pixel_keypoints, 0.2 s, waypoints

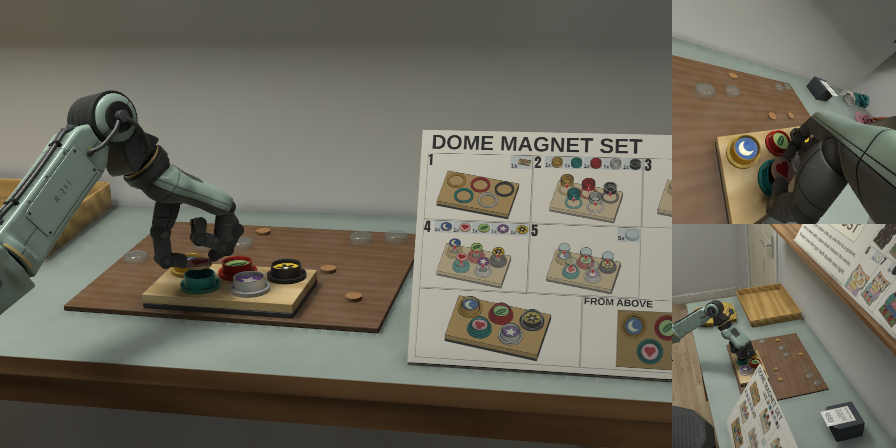R -192 59 1579, 3 95 32, 90 -17 41, 18, tips 22 30 130, 23 80 130, 8 53 76, -14 51 68. Base. Camera 622, -3 -95 -32

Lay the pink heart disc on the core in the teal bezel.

R358442500356566502372562497t500505498i501494498m500500500r500500500 B500500500
